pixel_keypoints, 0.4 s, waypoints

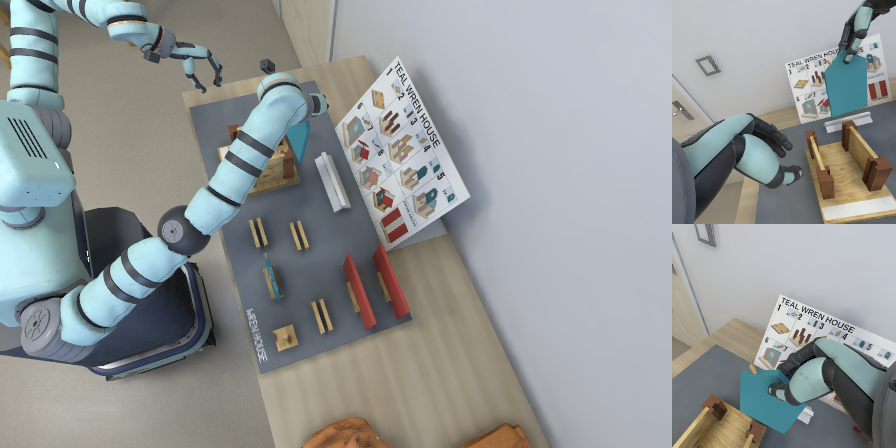R -72 -251 897, -37 -3 93, 91 -21 35, 5, tips 13 30 104, 19 46 106, 3 47 105. L -296 -327 951, 20 68 70, -80 53 -29, 23, tips 13 -21 104, 17 -57 106, 3 -57 105. Base. Camera 1044, 9 -38 -92

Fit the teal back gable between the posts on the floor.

R486310501464332502472330500t502512496i499491497m500497499 L352215501368297502382287500t500499500i500501500m500500500 B481565498
